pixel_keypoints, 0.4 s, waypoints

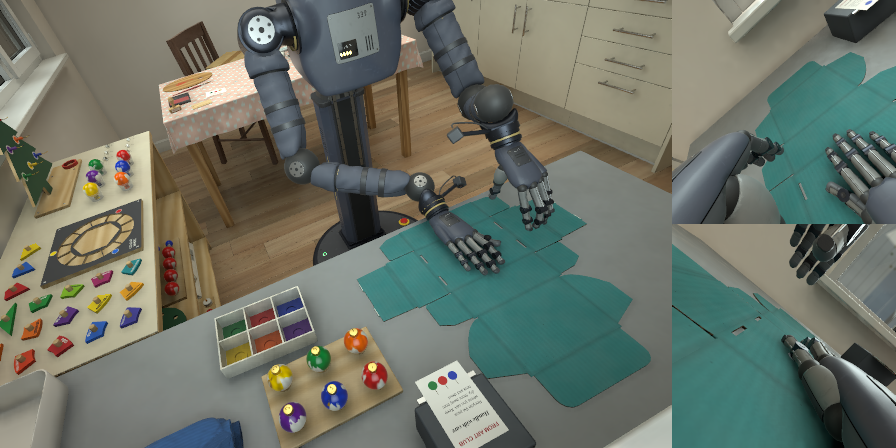R 321 93 897, 35 90 25, 30 15 -94, 31, tips 58 104 73, 27 144 93, 3 155 100, -19 146 96, -40 123 84. L 372 -32 799, 18 74 65, -36 -56 74, 96, tips 15 12 123, 21 -106 124, 4 -106 125, -13 -107 122, -28 -104 102. Base. Camera 1410, -17 -74 -65

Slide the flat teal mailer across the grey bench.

R612483547618545543629552553t496500502i499499504m502497504r501498503l500499501 L682405499655456499693500499 B500500500
